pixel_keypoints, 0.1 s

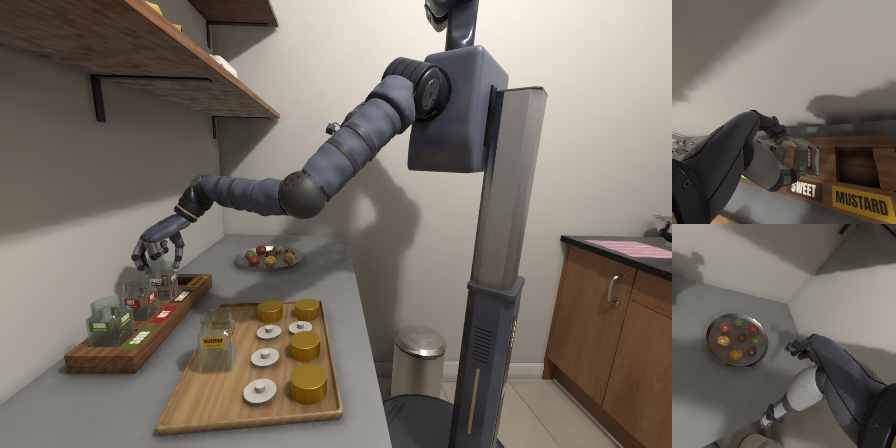R -33 -142 1041, -2 98 22, -78 -16 61, 96, tips 15 -12 123, 21 106 124, 4 106 125, -13 107 122, -28 104 102. L -435 103 749, -7 98 20, 84 -5 54, 45, tips 16 -16 124, 24 -76 126, 5 -76 125, -10 -43 56, -22 -41 51. Base. Camera 395, 2 -98 -22

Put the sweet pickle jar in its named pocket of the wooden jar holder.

R490384500 L319496490335563491311569503t502468491i499517497m500516496r500501501l501501501 B500500500
